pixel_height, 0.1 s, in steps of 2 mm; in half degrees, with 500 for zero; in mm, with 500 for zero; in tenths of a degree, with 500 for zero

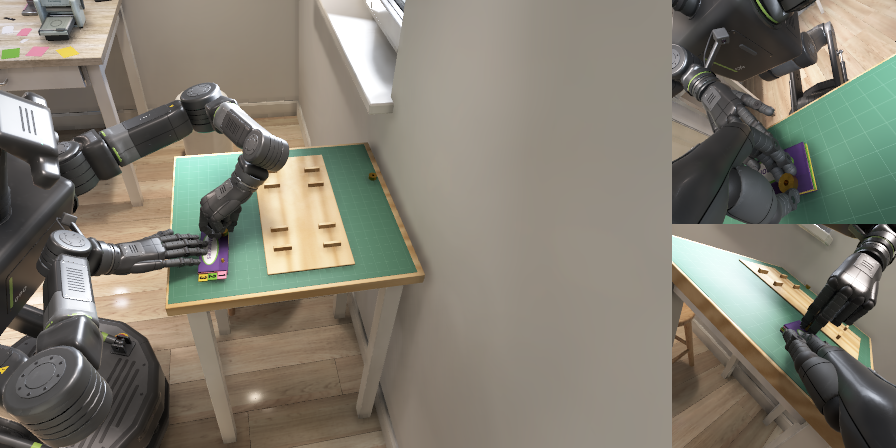R -333 804 656, 13 97 22, 82 -23 52, 30, tips 55 104 75, 27 143 97, 4 153 102, -18 144 97, -40 123 85. L -207 753 736, 1 100 -1, 93 -1 38, 13, tips 15 -33 123, 23 -60 125, 6 -62 126, -10 -43 56, -22 -41 51. Base. Camera 1563, 4 70 71, 100 -6 0

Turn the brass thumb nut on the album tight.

R159272375497500507485t500500500i500500500m499488512r500489510l500500500 L223229404501553501488t499479492i498511496m499513495r500500500l500500500 B500500500
